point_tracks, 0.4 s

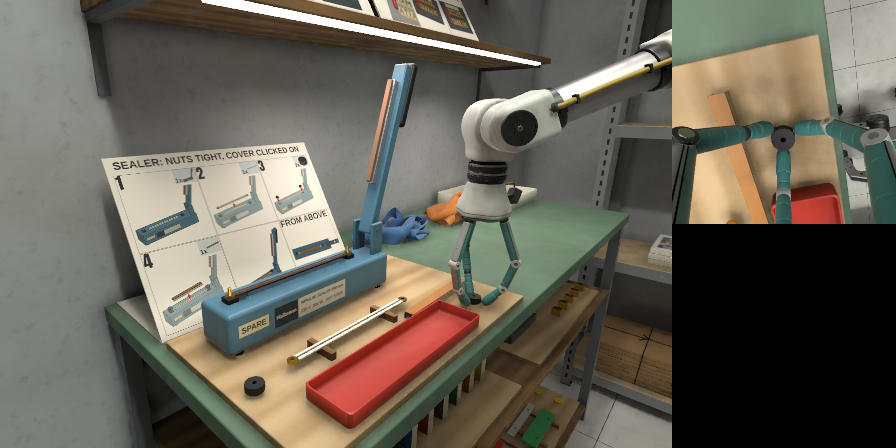R 241 126 708, 0 96 28, 7 27 -96, 25, tips 0 -19 198, 16 9 199, -17 9 200. Camera 342, 0 -96 -28
0: (480.0, 229.6, 0.675)
1: (468.4, 290.0, 0.729)
2: (478.5, 301.5, 0.687)
3: (0.000, -0.019, 0.198)
4: (0.016, 0.009, 0.199)
5: (-0.017, 0.009, 0.200)

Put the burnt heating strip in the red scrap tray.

0: (457.6, 206.4, 0.659)
1: (445.1, 269.2, 0.717)
2: (459.3, 281.5, 0.666)
3: (0.000, -0.023, 0.199)
4: (0.020, 0.012, 0.199)
5: (-0.021, 0.012, 0.200)
